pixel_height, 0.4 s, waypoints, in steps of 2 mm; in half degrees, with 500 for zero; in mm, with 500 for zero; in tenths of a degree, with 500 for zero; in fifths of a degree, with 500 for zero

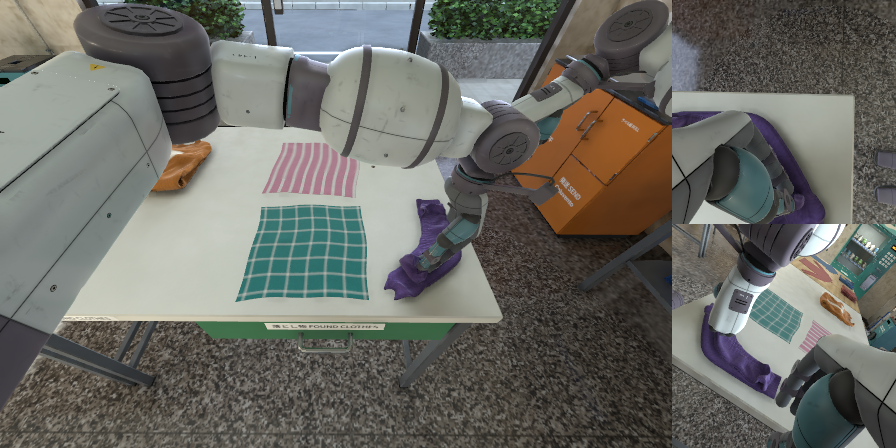R 379 340 497, -1 100 0, -100 -1 -3, 31, tips 21 32 153, 30 83 155, 6 84 154. L 183 434 286, -58 70 -41, -57 -71 -41, 0, tips 19 -50 154, 25 -67 154, 6 -64 154. Base. Head 0 48. Camera 1276, 0 74 67, 100 0 0

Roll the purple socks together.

R503160468500500500499t500500500i500500500m500500499 L428261421500500500501t505477490i503515494m501504497 B500500500
